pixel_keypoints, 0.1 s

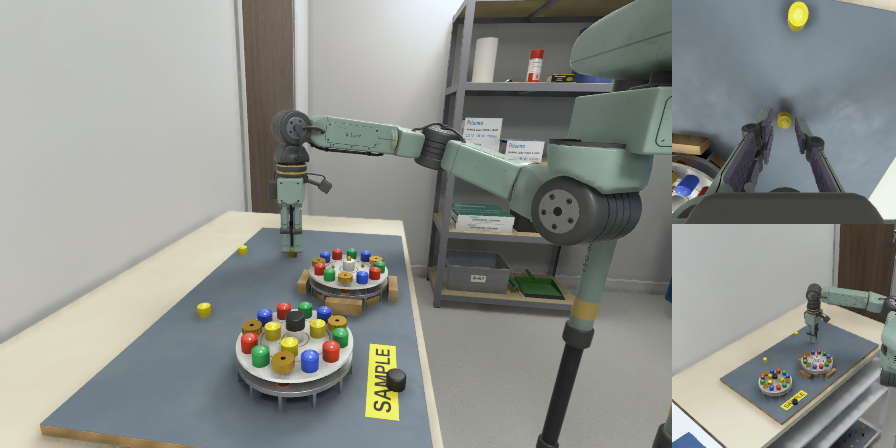R -96 39 789, -2 96 29, -1 -29 96, 28. Base. Camera 315, 2 -96 -28

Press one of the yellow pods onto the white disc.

R455449502 B500500500
